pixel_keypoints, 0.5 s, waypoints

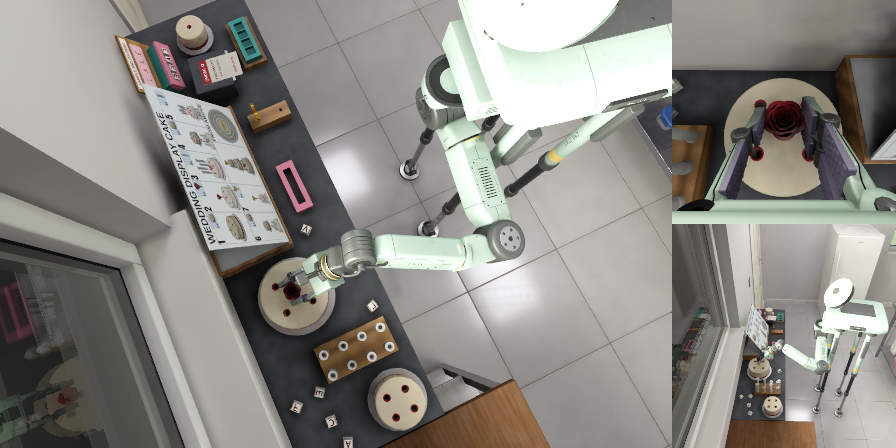R -103 162 1135, -61 44 65, -43 -88 20, 39. Base. Camera 1287, 0 -21 -98

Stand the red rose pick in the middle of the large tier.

R486572524462613523454586521 B500500500
